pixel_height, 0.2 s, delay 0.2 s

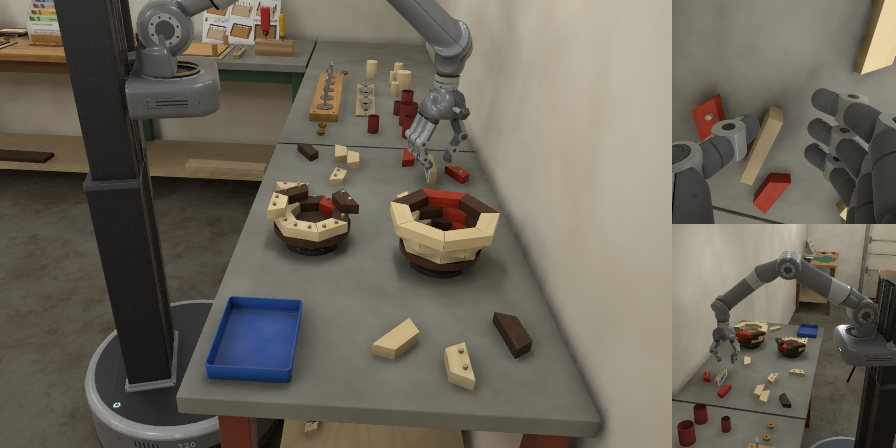R 271 517 1279, -2 100 -1, -95 -2 -31, 46, tips 0 -36 176, 30 33 178, 0 33 179, -30 33 178. Base. Camera 610, 1 49 87, 100 -3 0

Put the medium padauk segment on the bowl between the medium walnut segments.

R458153077501491498499t500500500i500500500m500500500r500500500 B500500500
